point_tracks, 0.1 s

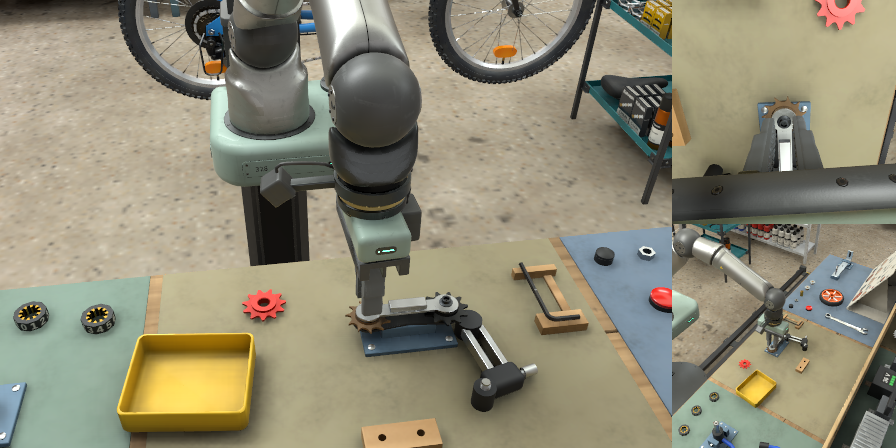R 34 73 695, 1 79 61, -19 -60 78, 16. Base. Camera 1426, -1 -79 -62
0: (370.6, 200.0, 0.621)
1: (372.0, 306.3, 0.680)
2: (363.9, 282.2, 0.709)
base: (0.000, 0.000, 0.000)

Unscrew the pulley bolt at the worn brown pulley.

0: (370.5, 200.7, 0.620)
1: (362.9, 306.1, 0.681)
2: (372.6, 282.5, 0.708)
